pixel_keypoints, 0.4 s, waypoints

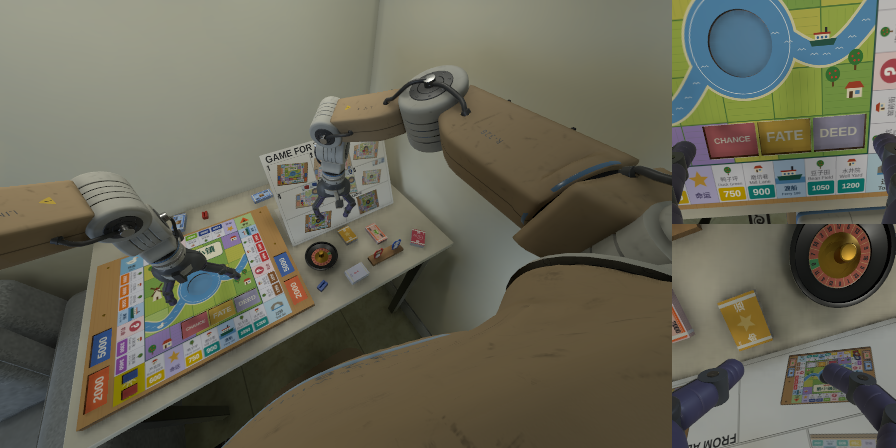R -7 -28 702, 0 63 78, -99 12 -11, 58, tips 0 -38 146, 0 37 146. L -322 157 550, 0 63 78, 89 -35 28, 126, tips 0 75 146, 0 -74 147. Base. Camera 633, 0 -63 -78

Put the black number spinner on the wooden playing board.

R497442500510483500484487500t500500500i500501500 L343558500399575501337613500 B501500465
